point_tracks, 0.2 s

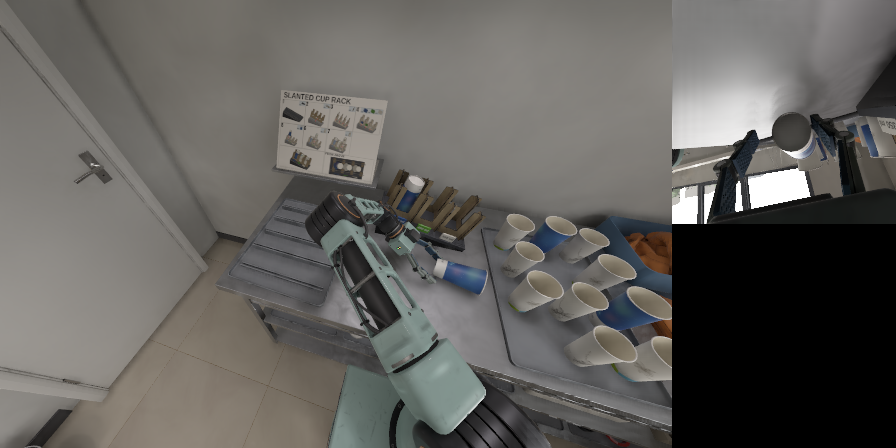R 343 155 783, 72 69 8, 53 -62 58, 90. Base. Head 17 47. Camera 1570, 0 -68 -73
0: (409.4, 243.9, 0.774)
1: (428.7, 279.3, 0.751)
2: (437.3, 256.3, 0.815)
base: (0.000, 0.000, 0.000)
head: (0.297, 0.819)

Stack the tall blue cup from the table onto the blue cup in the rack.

0: (409.6, 243.4, 0.774)
1: (429.2, 278.5, 0.753)
2: (437.1, 255.3, 0.818)
